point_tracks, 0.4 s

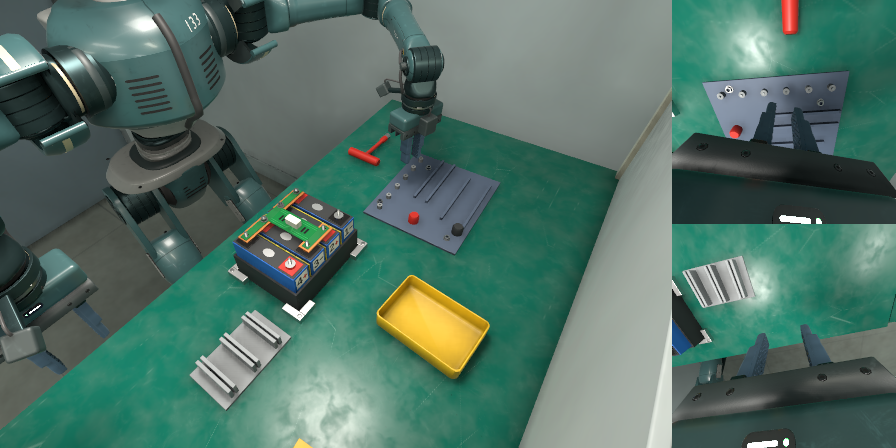R -318 148 472, 4 68 73, -59 61 -53, 46. L 170 -157 872, 3 68 73, 80 -46 39, 23. Base. Camera 1425, -4 -68 -73
0: (12.1, 290.0, 0.384)
1: (100.6, 324.0, 0.489)
2: (49.7, 365.7, 0.454)
10: (416.3, 105.9, 0.784)
11: (416.6, 150.0, 0.881)
12: (402.8, 157.3, 0.864)
base: (0.000, 0.000, 0.000)

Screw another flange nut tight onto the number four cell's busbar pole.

0: (12.2, 290.0, 0.383)
1: (100.7, 323.9, 0.489)
2: (49.7, 365.7, 0.454)
10: (434.2, 106.2, 0.819)
11: (430.0, 147.1, 0.920)
12: (422.3, 156.7, 0.896)
